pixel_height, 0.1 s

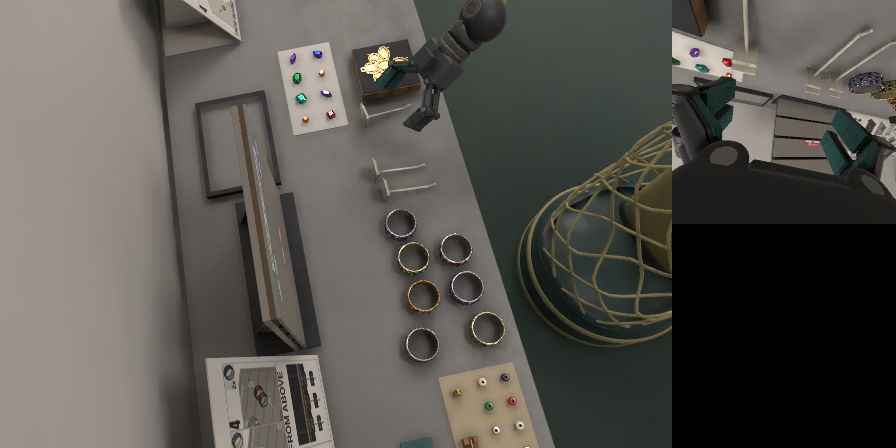R 84 938 591, -66 63 -41, 41 -15 -90, 112. Base. Camera 1063, -4 94 34, 100 4 0

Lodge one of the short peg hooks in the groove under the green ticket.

R399097109509504498500 B500500500
